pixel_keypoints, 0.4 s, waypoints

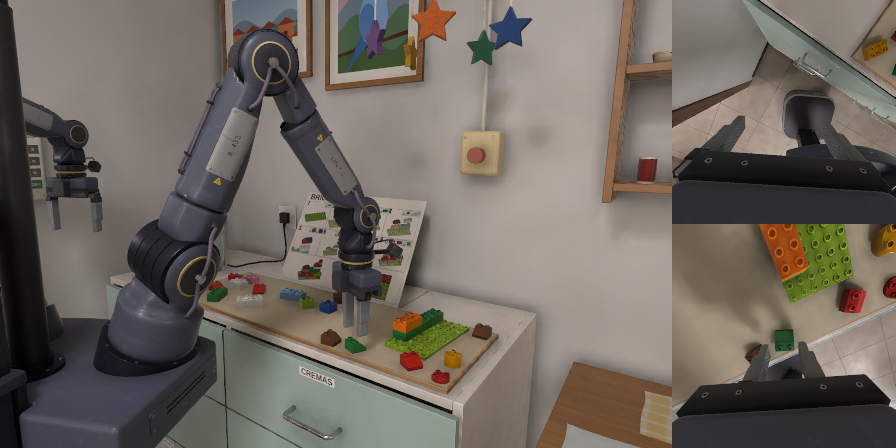R 38 200 855, -1 99 17, 49 15 -86, 40. L -647 5 1077, -1 99 17, 98 4 -21, 110. Base. Camera 400, 0 -99 -17

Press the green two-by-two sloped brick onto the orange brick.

R519566502510645501526661501 L237429500264503500220500500 B500500500
